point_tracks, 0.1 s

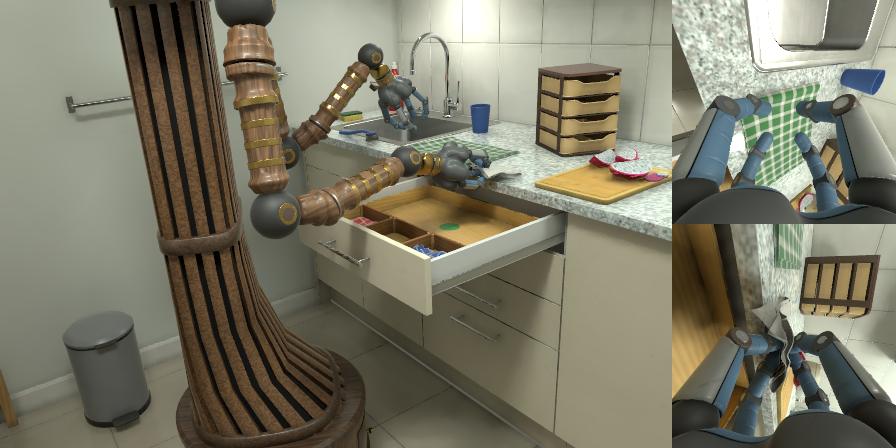R 415 -157 1648, 83 1 55, 48 -50 -72, 9, tips 0 -16 175, 11 1 174, 1 12 174, -13 -3 174. L 266 -358 2007, 55 62 56, 9 -71 70, 55, tips 0 37 179, 37 0 179, 0 -38 179, -38 0 179. Base. Camera 1413, -8 -93 -35
0: (450.5, 164.8, 1.582)
1: (477.8, 170.6, 1.658)
2: (484.6, 164.8, 1.638)
3: (0.000, -0.016, 0.175)
4: (0.011, 0.001, 0.174)
5: (0.001, 0.012, 0.174)
6: (-0.013, -0.003, 0.174)
10: (394.7, 93.5, 1.940)
11: (411.8, 113.2, 2.033)
12: (412.0, 125.8, 1.980)
13: (0.000, 0.037, 0.179)
14: (0.037, 0.000, 0.179)
15: (0.000, -0.038, 0.179)
16: (-0.038, 0.000, 0.179)
base: (0.000, 0.000, 0.000)

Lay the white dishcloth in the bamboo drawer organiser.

0: (451.6, 157.5, 1.577)
1: (479.1, 165.9, 1.652)
2: (484.0, 161.9, 1.638)
3: (0.000, -0.010, 0.172)
4: (0.002, 0.000, 0.168)
5: (0.000, 0.002, 0.168)
6: (-0.002, 0.000, 0.168)
14: (0.038, 0.000, 0.179)
